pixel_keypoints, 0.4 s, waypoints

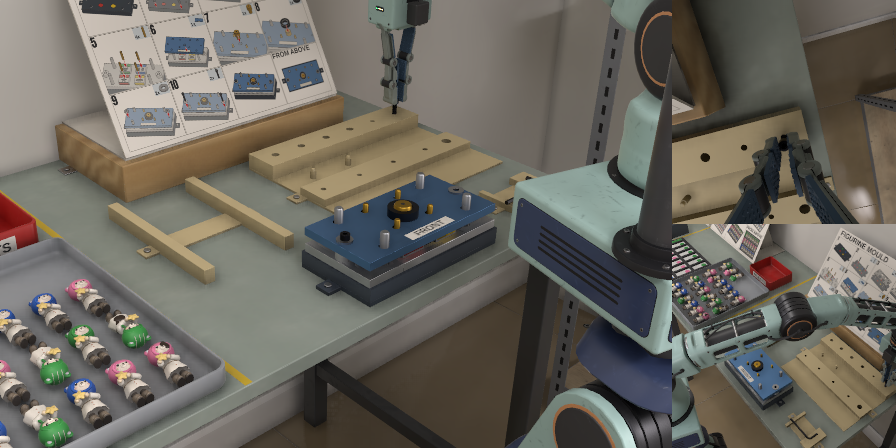R 103 -231 1610, -2 88 48, 73 -32 60, 11. Base. Camera 1436, 2 -88 -48

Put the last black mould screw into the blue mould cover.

R563167488555272491563269487 B500500500
